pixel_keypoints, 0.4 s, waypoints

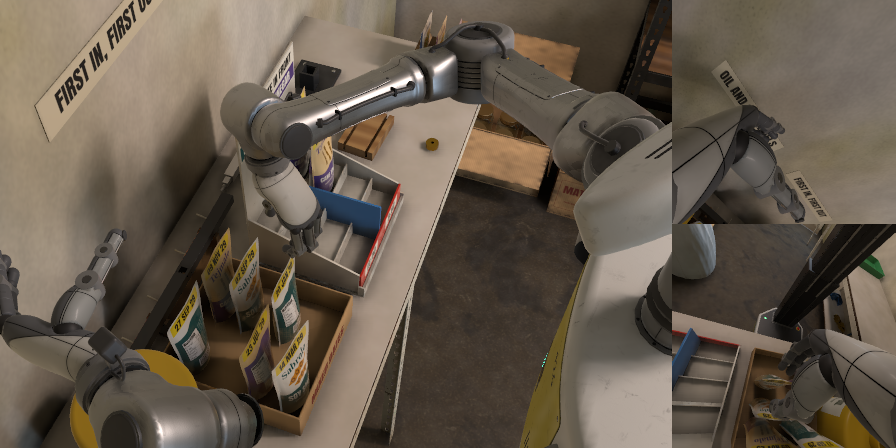R -79 0 1306, -26 39 89, 68 72 -12, 46, tips 14 20 134, 25 82 135, 7 82 135, -11 82 131. L -275 25 805, -9 -80 59, 97 -21 -14, 104, tips 9 10 133, 25 -112 135, 7 -113 135, -11 -113 131. Base. Camera 1294, 0 -61 -79

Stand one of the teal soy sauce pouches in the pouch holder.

R466489509424529497463560507t500501500i500499500 L204703499278518499162557499 B500500500
